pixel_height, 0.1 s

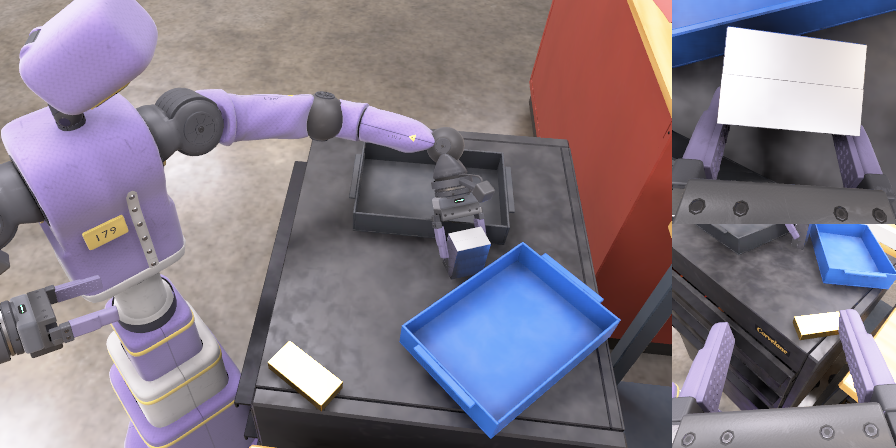R -292 617 419, 84 18 52, 55 -29 -79, 68. L 219 814 663, 19 71 -68, -96 0 -27, 60. Camera 856, 0 75 66, 100 0 0

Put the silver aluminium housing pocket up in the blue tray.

R098299240500500500500 L463243051500500500488
